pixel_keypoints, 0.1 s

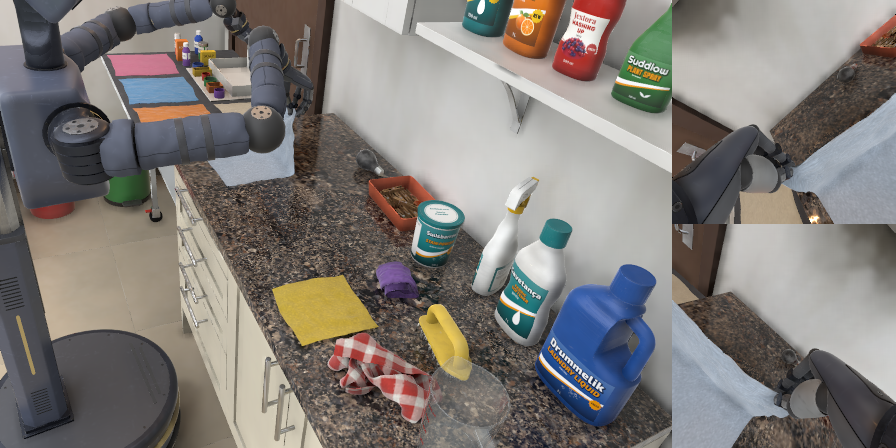R -116 -308 1473, -11 81 57, 82 -25 51, 0, tips 14 40 125, 21 50 126, 4 49 125, -13 47 122, -28 49 109. L -235 -463 1675, -10 82 56, -93 12 -34, 0, tips 16 -45 124, 23 -52 126, 2 -46 125, -13 -47 122, -28 -49 110. Base. Camera 1509, 12 -82 -56

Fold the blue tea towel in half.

R464274510460339512466336512t505537481i498479490m501491495r500500500l500500500 L428223512425281513431281512t504468482i496522490m503509495r500500500l500500500 B500500500
